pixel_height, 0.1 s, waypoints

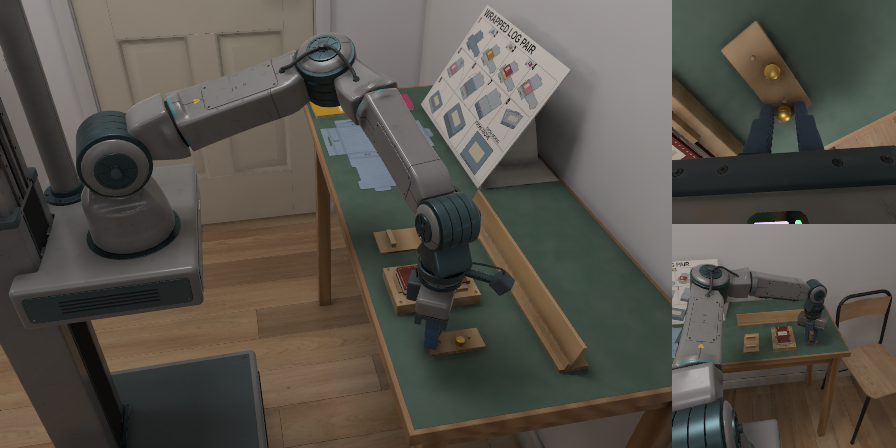R 153 695 619, 1 100 0, -33 0 -95, 21. Base. Camera 715, 0 61 79, 100 0 0

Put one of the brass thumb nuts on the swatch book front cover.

R431334018500500500479 B500500500
